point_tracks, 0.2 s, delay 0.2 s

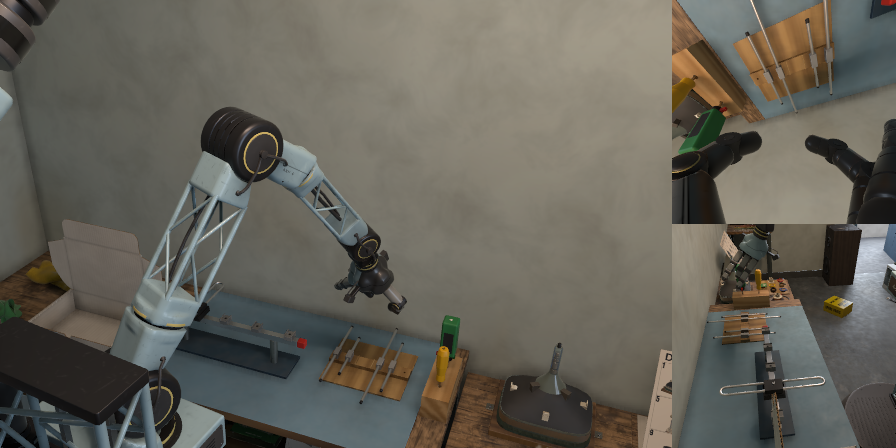R 120 205 1798, 24 61 75, -73 -39 56, 53, tips 0 -40 162, 30 125 157, 0 37 164, -30 125 157. Camera 2048, 2 -88 -47
0: (370.8, 274.7, 1.708)
1: (390.7, 306.1, 1.777)
2: (369.5, 293.6, 1.818)
3: (0.000, -0.040, 0.162)
4: (0.030, 0.125, 0.157)
5: (0.000, 0.037, 0.164)
6: (-0.030, 0.125, 0.157)

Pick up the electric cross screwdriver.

0: (394.8, 280.0, 1.690)
1: (414.2, 307.9, 1.768)
2: (390.2, 297.1, 1.803)
3: (0.000, -0.039, 0.162)
4: (0.030, 0.124, 0.157)
